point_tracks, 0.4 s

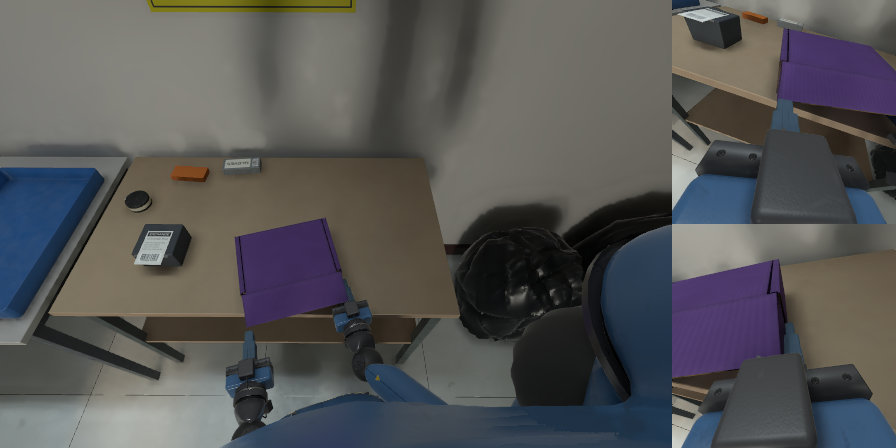R 17 175 874, -25 -70 67, 97 -21 15, 7. L -211 280 752, -23 -60 76, 97 -18 15, 0. Base. Camera 848, 0 -58 -81
0: (353.5, 323.2, 0.793)
1: (336.6, 285.7, 0.872)
2: (345.6, 283.5, 0.876)
10: (249.6, 386.9, 0.660)
11: (253.1, 336.3, 0.753)
12: (244.8, 338.2, 0.750)
base: (0.000, 0.000, 0.000)

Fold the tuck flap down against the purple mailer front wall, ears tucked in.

0: (353.8, 323.5, 0.793)
1: (338.0, 285.5, 0.872)
2: (344.8, 283.8, 0.875)
10: (264.4, 356.1, 0.632)
11: (272.2, 317.3, 0.744)
12: (263.8, 318.5, 0.742)
